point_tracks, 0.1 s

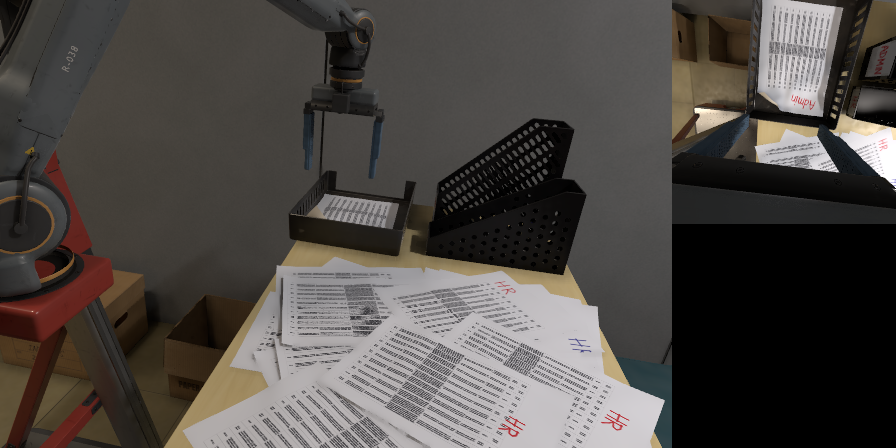R 8 -120 1021, -7 91 40, 97 15 -19, 128. Camera 1225, 6 -91 -40
0: (343.1, 109.5, 0.973)
1: (305.6, 162.0, 1.035)
2: (373.2, 171.1, 1.007)

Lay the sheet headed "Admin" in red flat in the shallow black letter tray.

0: (343.0, 111.8, 0.982)
1: (314.1, 165.1, 1.038)
2: (363.5, 171.2, 1.023)
